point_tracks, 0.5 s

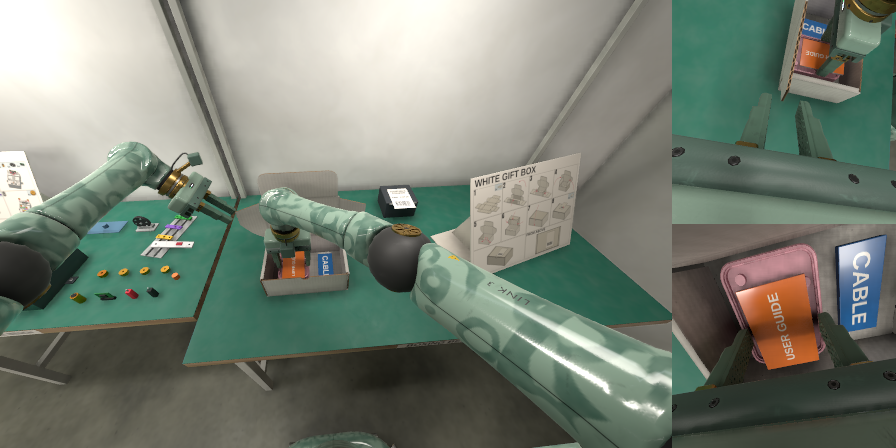R -121 109 638, 0 71 70, 100 -7 7, 70. L -288 -25 598, 67 49 56, 9 69 -72, 27. Base. Camera 587, 0 -71 -70
0: (286.1, 232.3, 0.554)
1: (276.6, 262.4, 0.635)
2: (308.4, 259.8, 0.642)
10: (180.0, 187.4, 0.531)
11: (225.0, 219.5, 0.581)
12: (229.5, 207.9, 0.615)
base: (0.000, 0.000, 0.000)

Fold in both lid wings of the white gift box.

0: (311.5, 210.8, 0.502)
1: (292.4, 246.2, 0.576)
2: (325.4, 239.0, 0.605)
10: (180.1, 187.3, 0.531)
11: (225.1, 219.5, 0.581)
12: (229.5, 207.9, 0.615)
